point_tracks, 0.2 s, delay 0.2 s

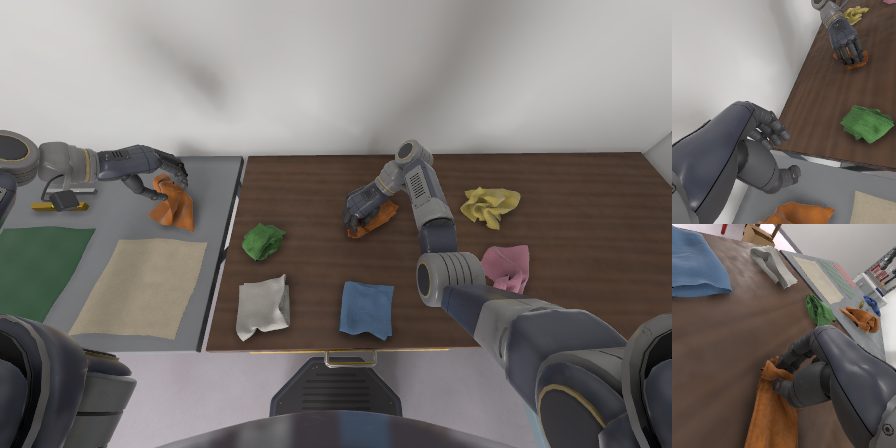R 62 8 767, -12 58 81, -90 27 -33, 6, tips 14 36 124, 21 58 126, 5 58 126, -13 52 123, -28 52 109. L -364 -79 608, 18 39 90, -75 64 -13, 36, tips 15 -21 124, 21 -72 125, 4 -72 125, -12 -72 122, -28 -74 109. Base. Head 0 57. Camera 1471, 0 -54 -84
0: (366.3, 197.7, 0.670)
1: (361.3, 224.5, 0.771)
2: (353.1, 227.0, 0.763)
3: (0.014, 0.036, 0.124)
4: (0.021, 0.058, 0.126)
5: (0.005, 0.058, 0.126)
6: (-0.013, 0.052, 0.123)
7: (-0.028, 0.052, 0.109)
10: (123.3, 153.9, 0.500)
11: (160.4, 195.5, 0.604)
12: (181.3, 179.7, 0.611)
13: (0.015, -0.021, 0.124)
14: (0.021, -0.072, 0.125)
15: (0.004, -0.072, 0.125)
16: (-0.012, -0.072, 0.122)
17: (-0.028, -0.074, 0.109)
base: (0.000, 0.000, 0.000)
head: (-0.001, 1.001)

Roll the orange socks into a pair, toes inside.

0: (363.4, 198.2, 0.667)
1: (360.9, 224.3, 0.769)
2: (354.5, 226.5, 0.763)
3: (0.020, 0.075, 0.103)
4: (0.019, 0.034, 0.116)
5: (0.005, 0.044, 0.120)
6: (-0.012, 0.050, 0.122)
7: (-0.027, 0.051, 0.109)
10: (123.6, 153.7, 0.500)
11: (160.6, 195.3, 0.605)
12: (181.4, 179.6, 0.612)
14: (0.021, -0.071, 0.125)
16: (-0.012, -0.073, 0.122)
17: (-0.027, -0.074, 0.109)
